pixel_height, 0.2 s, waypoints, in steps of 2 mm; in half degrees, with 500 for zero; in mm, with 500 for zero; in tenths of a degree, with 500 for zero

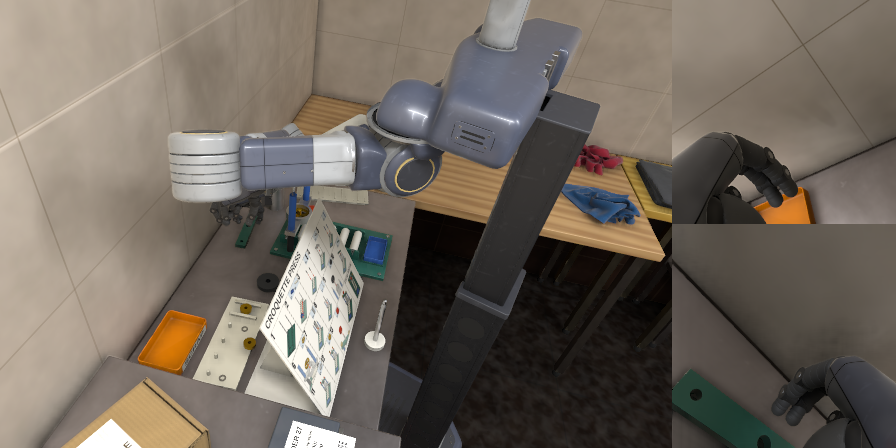R -175 908 1097, 4 99 11, -99 3 13, 43, tips 15 18 124, 24 75 125, 6 75 125, -10 40 66, -21 39 59. L -151 665 802, 0 100 -1, 100 0 -2, 32, tips 15 -23 124, 23 -70 125, 6 -70 125, -10 -40 66, -21 -39 59. Base. Camera 1744, 7 63 77, 99 -10 0

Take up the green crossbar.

R247222410500500500499t500500500m500500500r500500499l500500500 L237218539500500500499t500499500i500499500r500500500l500500500 B500500500
